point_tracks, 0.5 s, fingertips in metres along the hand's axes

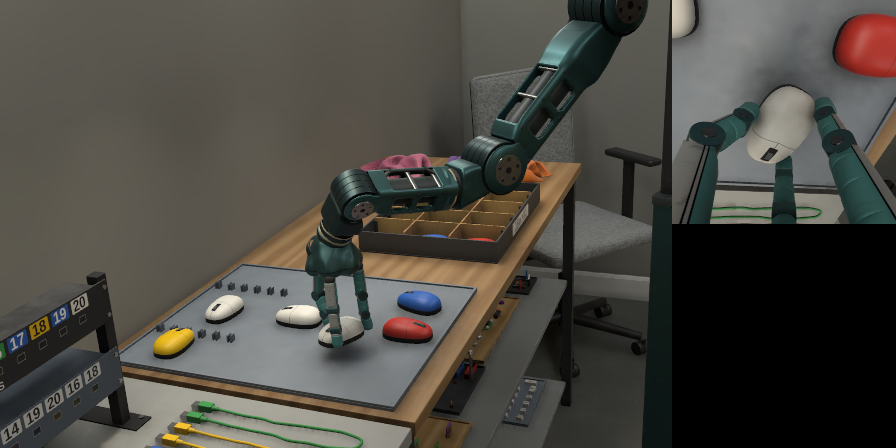R 12 168 1480, 14 96 26, 71 9 -70, 65, tips 0 -35 160, 36 21 164, -40 23 164. Base. Camera 701, -7 -94 -32
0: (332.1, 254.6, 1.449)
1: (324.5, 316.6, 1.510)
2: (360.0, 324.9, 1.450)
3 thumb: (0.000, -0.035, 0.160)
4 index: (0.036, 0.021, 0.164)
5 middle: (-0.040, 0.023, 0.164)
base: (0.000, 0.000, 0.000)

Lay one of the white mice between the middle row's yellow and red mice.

0: (331.3, 246.5, 1.444)
1: (326.8, 309.7, 1.500)
2: (356.1, 316.3, 1.451)
3 thumb: (0.000, -0.025, 0.159)
4 index: (0.034, 0.020, 0.164)
5 middle: (-0.032, 0.018, 0.164)
base: (0.000, 0.000, -0.001)
